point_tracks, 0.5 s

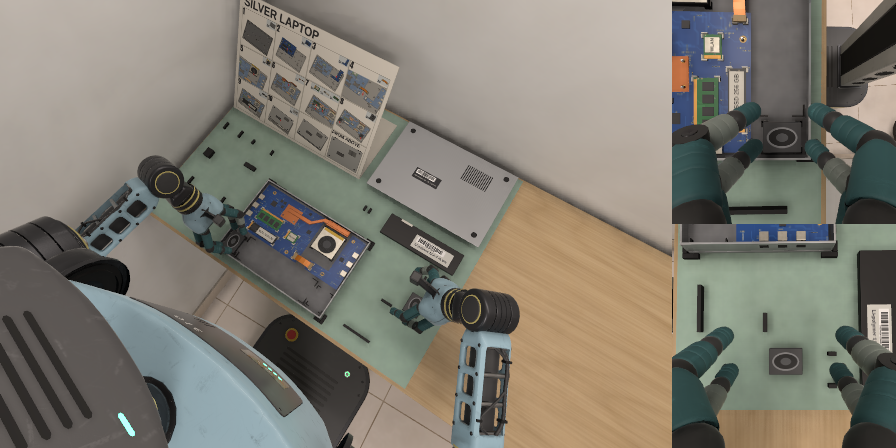R 163 152 814, -34 7 94, 55 -79 26, 84, tips 19 -49 131, 19 51 131, -19 51 131, -19 -51 131. L -244 30 896, 39 54 75, -56 78 -27, 38, tips 19 27 131, 19 -27 131, -19 -27 131, -19 27 131. Base. Camera 916, -5 -33 -94
0: (448.0, 302.7, 0.701)
1: (400.1, 316.7, 0.800)
2: (425.1, 275.0, 0.827)
3: (0.019, -0.049, 0.131)
4: (0.019, 0.051, 0.131)
5: (-0.019, 0.051, 0.131)
6: (-0.019, -0.051, 0.131)
10: (195.0, 206.3, 0.806)
11: (221.2, 246.1, 0.888)
12: (237.1, 226.3, 0.903)
13: (0.019, 0.027, 0.131)
14: (0.019, -0.027, 0.131)
15: (-0.019, -0.027, 0.131)
16: (-0.019, 0.027, 0.131)
base: (0.000, 0.000, 0.000)

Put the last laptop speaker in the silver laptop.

0: (443.1, 303.1, 0.720)
1: (403.7, 309.7, 0.826)
2: (418.9, 284.4, 0.842)
3: (0.019, -0.030, 0.131)
4: (0.019, 0.032, 0.131)
5: (-0.019, 0.031, 0.131)
6: (-0.019, -0.031, 0.131)
10: (195.0, 206.3, 0.806)
11: (221.1, 246.2, 0.888)
12: (237.1, 226.3, 0.904)
13: (0.019, 0.026, 0.131)
